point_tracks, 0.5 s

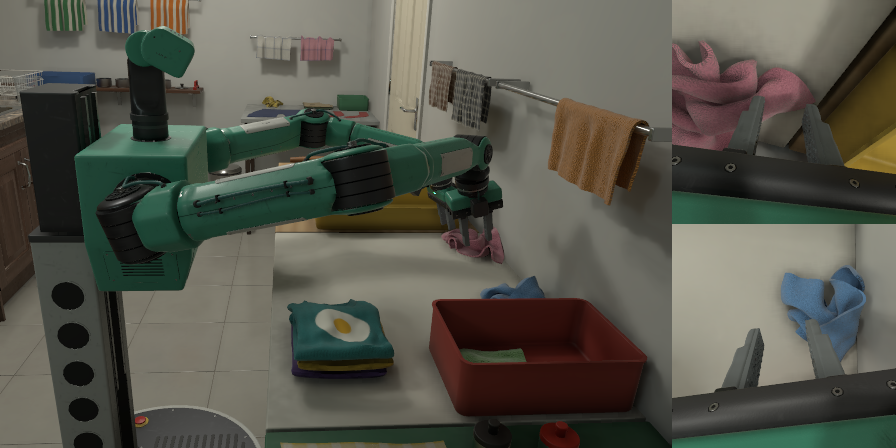R 315 29 1250, 20 84 50, 97 -24 2, 40. L 333 -4 1671, 23 88 41, -30 -33 89, 36. Base. Camera 610, 3 -94 -34
0: (471.9, 189.1, 1.190)
1: (463.1, 239.3, 1.249)
2: (489.0, 232.8, 1.250)
10: (440.3, 185.2, 1.622)
11: (442.3, 218.7, 1.696)
12: (451.3, 225.0, 1.646)
base: (0.000, 0.000, 0.000)

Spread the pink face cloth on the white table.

0: (471.9, 189.2, 1.190)
1: (463.2, 239.4, 1.249)
2: (489.1, 233.0, 1.250)
10: (441.5, 188.8, 1.628)
11: (443.3, 222.5, 1.700)
12: (451.5, 228.2, 1.654)
